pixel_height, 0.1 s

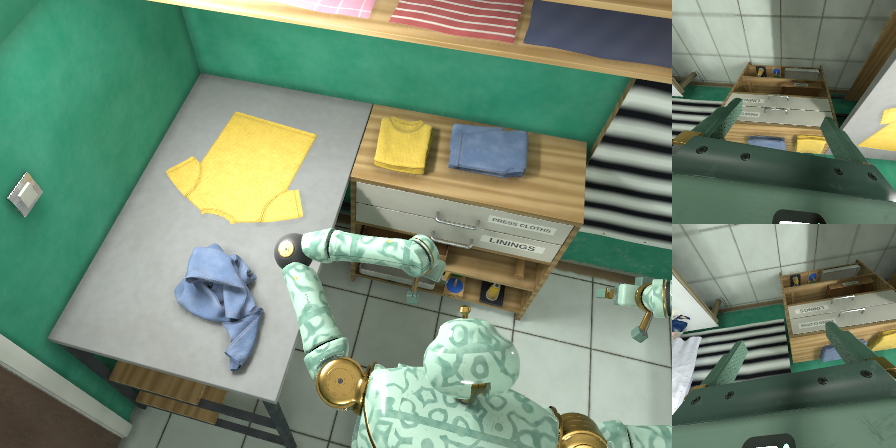R 665 1222 562, 8 90 43, -98 0 18, 110. L 186 1228 646, 17 93 33, -89 0 46, 110. Base. Camera 1501, -2 84 54, 100 2 0

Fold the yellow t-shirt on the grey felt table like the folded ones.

R625296278500500500500 L421269272500500500500 B514500500
